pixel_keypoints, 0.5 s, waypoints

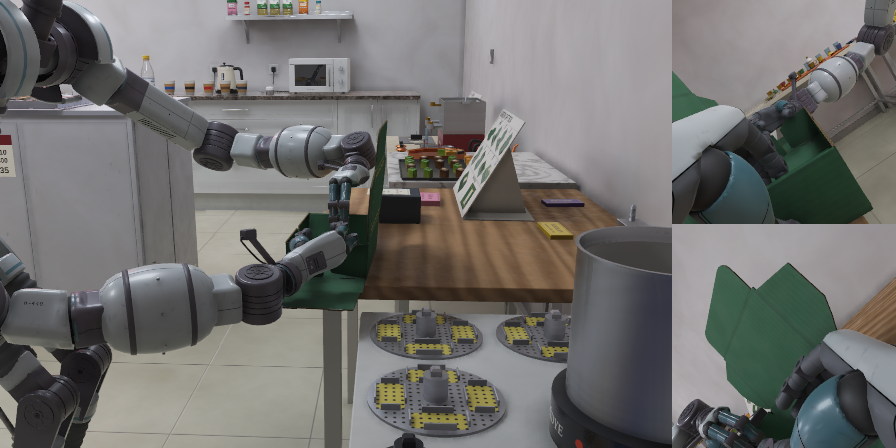R -31 23 1356, -4 -24 97, 98 -21 -1, 36, tips 29 33 153, 30 90 154, 7 90 154. L 10 4 1565, -6 97 -22, 14 22 97, 34, tips 21 -32 153, 30 -86 155, 6 -86 155. Base. Camera 492, -1 -97 -25

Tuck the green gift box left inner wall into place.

R485549503468527503499518502t492492501i500499500m499499500 L504434469505508497502513501t500500500i500503500m500503499 B500500500
